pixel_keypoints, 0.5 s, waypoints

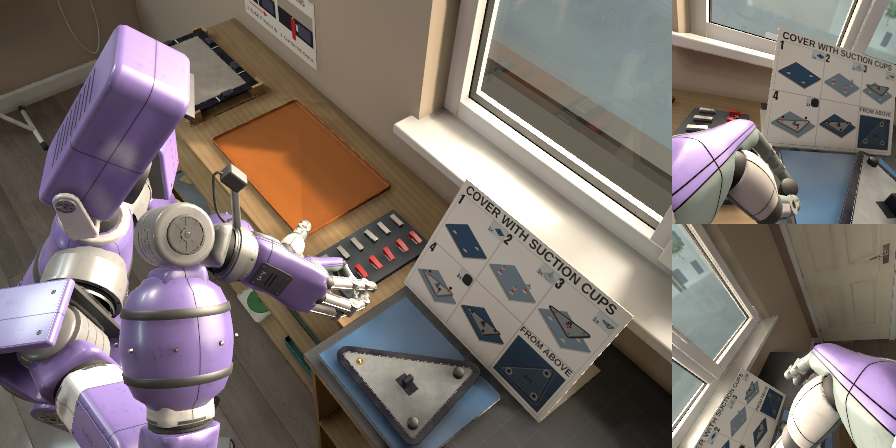R -2 45 777, 46 -15 87, 69 68 -25, 96, tips 15 -12 123, 21 106 124, 4 106 125, -13 107 122. L 26 165 1300, 50 85 16, -74 52 -42, 8, tips 16 -30 124, 16 -62 125, 7 -45 63, -10 -43 56. Base. Camera 1195, -1 -64 -77

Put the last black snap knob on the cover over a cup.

R448582500 L495586479510668475519662470t501491498i501510497m500500500r500500500 B500500500
